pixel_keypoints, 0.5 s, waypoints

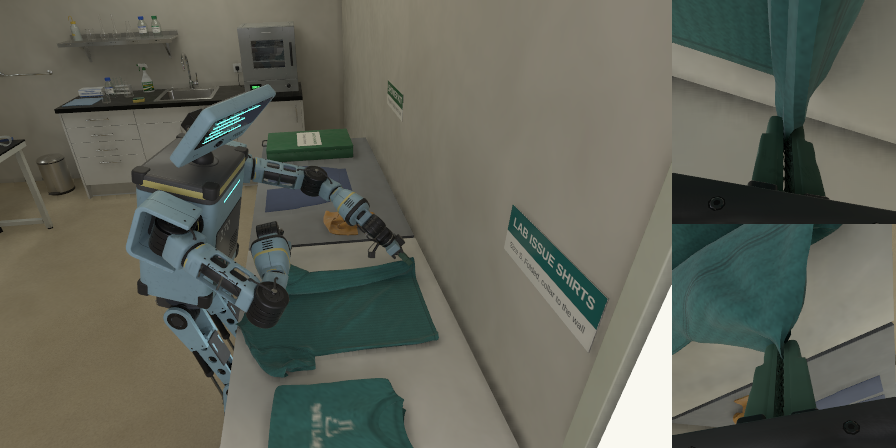R -208 128 1571, 5 47 88, -98 -15 13, 3. L 284 146 1671, 68 66 32, -5 -39 92, 4. Base. Camera 1042, -3 -87 -50

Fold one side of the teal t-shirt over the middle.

R437516550445537547442536546 L550519510568546515571552509 B500500500
